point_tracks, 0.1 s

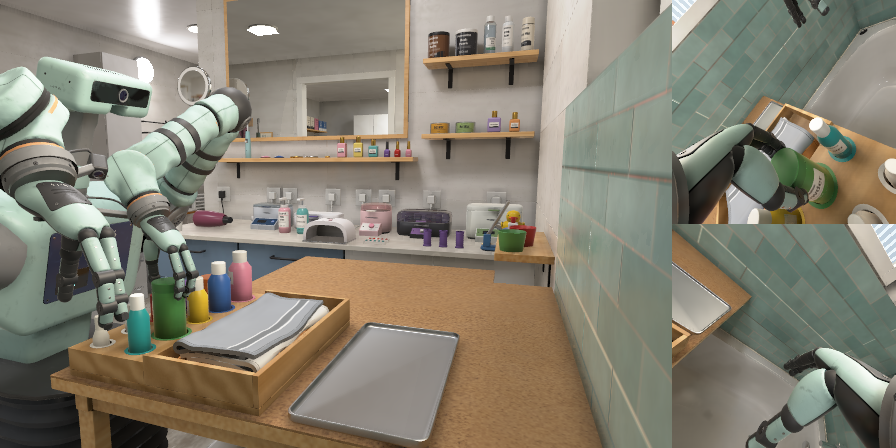R -230 72 427, 0 99 13, 79 8 -60, 81, tips 13 -11 103, 18 89 104, 4 90 106. L -257 101 707, 1 99 13, -85 -6 52, 41, tips 11 -11 104, 18 -65 105, 3 -64 106. Base. Camera 307, 0 -99 -14
0: (77.5, 170.6, 0.411)
1: (63.6, 291.5, 0.457)
2: (114.8, 311.1, 0.396)
3: (0.013, -0.011, 0.103)
4: (0.018, 0.089, 0.104)
5: (0.004, 0.090, 0.106)
10: (163.4, 210.8, 0.691)
11: (155.1, 285.8, 0.723)
12: (181.5, 291.2, 0.691)
13: (0.011, -0.011, 0.104)
14: (0.018, -0.065, 0.105)
15: (0.003, -0.064, 0.106)
base: (0.000, 0.000, 0.000)

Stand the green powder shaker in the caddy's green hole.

0: (77.4, 170.7, 0.411)
1: (63.5, 291.6, 0.457)
2: (114.7, 311.3, 0.396)
3: (0.013, -0.011, 0.104)
4: (0.018, 0.089, 0.105)
10: (163.9, 213.2, 0.691)
11: (158.6, 288.7, 0.719)
12: (178.6, 292.8, 0.695)
13: (0.012, -0.031, 0.101)
14: (0.017, -0.051, 0.102)
15: (0.003, -0.056, 0.103)
